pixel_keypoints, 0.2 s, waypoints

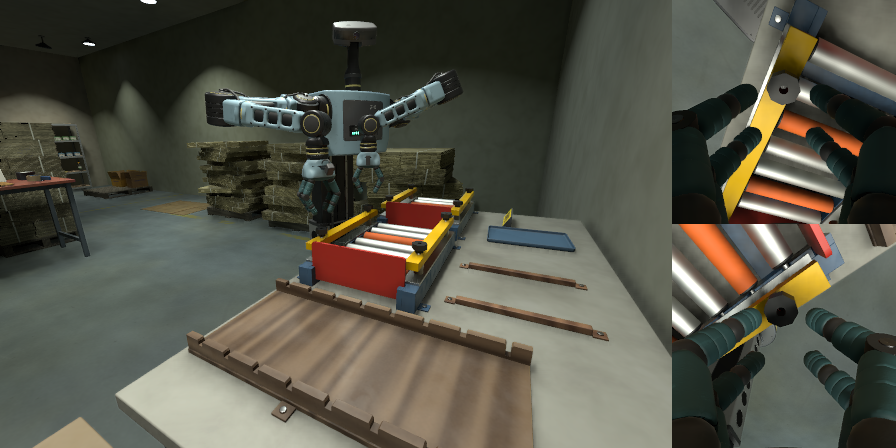R -45 -45 838, 2 96 28, -91 14 -40, 30, tips 19 -23 131, 19 23 131, -19 24 131, -19 -23 131. L 118 -128 1098, 3 95 32, 99 1 -13, 36, tips 19 26 131, 19 -26 131, -19 -26 131, -19 26 131. Base. Camera 379, -3 -96 -28

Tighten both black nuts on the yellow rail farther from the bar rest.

R483427513494489516475493510t500499500i500501500m500500500r500500501 L531411512537460509524460506t500498500i500503500m500502500r500498500 B500500500
